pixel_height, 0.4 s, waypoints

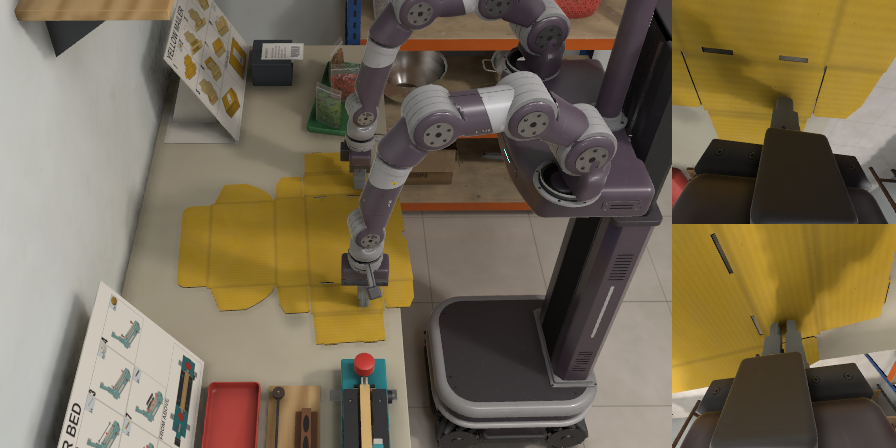R 56 1328 1379, -1 100 0, 2 0 100, 10. L 59 1326 1021, 1 100 1, 100 0 -2, 0. Base. Camera 1344, 0 73 68, 100 0 0

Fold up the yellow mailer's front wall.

R346187041500496500564 L385275043500498500500 B500500500
